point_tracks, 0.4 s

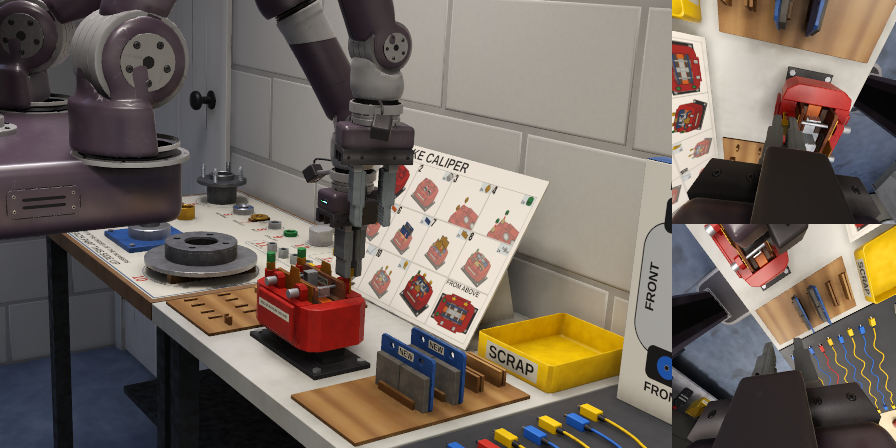R 45 -11 1256, -5 97 25, 97 -1 22, 28. L 19 66 1440, -4 97 25, -84 10 -53, 9. Base. Camera 557, 4 -97 -25
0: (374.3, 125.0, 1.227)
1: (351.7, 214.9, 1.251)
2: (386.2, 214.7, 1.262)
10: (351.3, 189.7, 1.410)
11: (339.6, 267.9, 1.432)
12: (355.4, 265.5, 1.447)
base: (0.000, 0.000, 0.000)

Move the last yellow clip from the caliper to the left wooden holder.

0: (374.1, 124.9, 1.226)
1: (351.4, 214.8, 1.251)
2: (386.0, 214.6, 1.262)
10: (351.6, 167.0, 1.408)
11: (342.6, 245.3, 1.433)
12: (353.5, 243.8, 1.443)
